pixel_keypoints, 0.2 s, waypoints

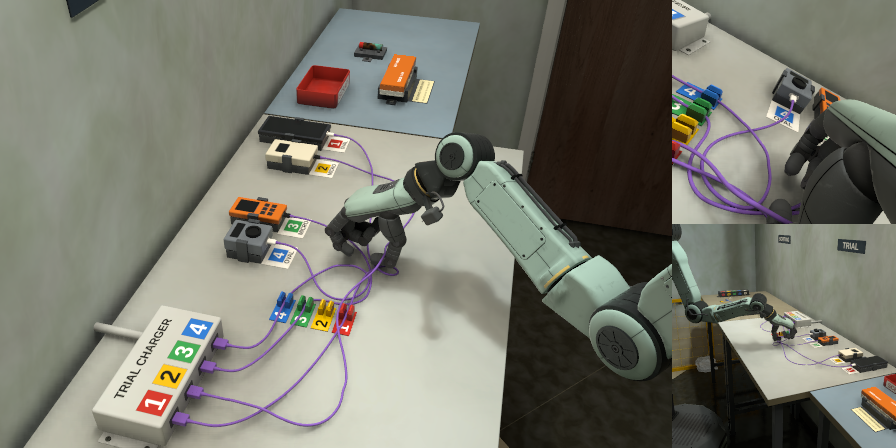R 44 60 1134, -12 83 55, -91 -31 26, 16, tips 22 32 128, 23 81 130, 8 52 90, -14 48 80. Base. Camera 1620, 1 -78 -62

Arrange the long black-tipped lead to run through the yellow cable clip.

R545465497545560497523549498t500500501m500500500r500500500 B500500500
